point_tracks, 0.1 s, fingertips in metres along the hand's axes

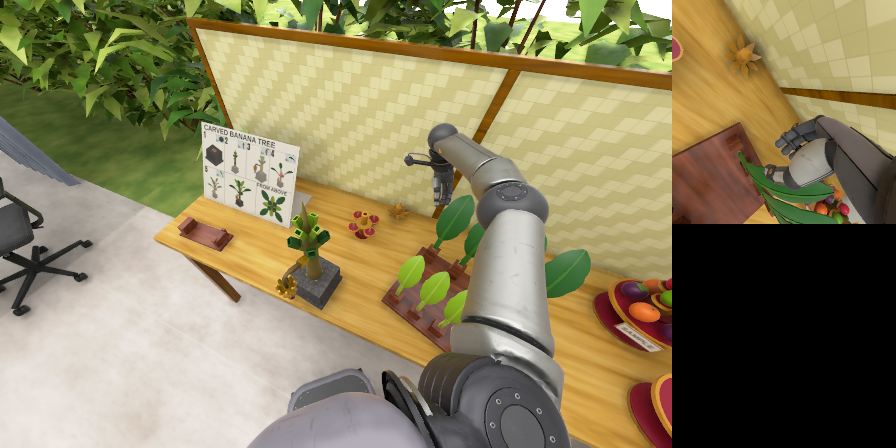R 317 -66 695, 0 98 21, 57 -17 81, 25, tips 12 20 104, 18 58 105, 3 58 105, -11 58 102. Base. Camera 742, 0 -62 -79
0: (441.1, 161.7, 0.670)
1: (435.6, 202.4, 0.676)
2: (438.6, 201.1, 0.713)
3 thumb: (0.012, 0.020, 0.104)
4 index: (0.018, 0.058, 0.105)
5 middle: (0.003, 0.058, 0.105)
6 ring: (-0.011, 0.058, 0.102)
base: (0.000, 0.000, 0.000)

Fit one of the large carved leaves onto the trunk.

0: (447.3, 170.1, 0.660)
1: (442.0, 211.3, 0.668)
2: (444.3, 209.6, 0.701)
3 thumb: (0.013, 0.023, 0.104)
4 index: (0.018, 0.055, 0.105)
5 middle: (0.003, 0.055, 0.105)
6 ring: (-0.011, 0.054, 0.102)
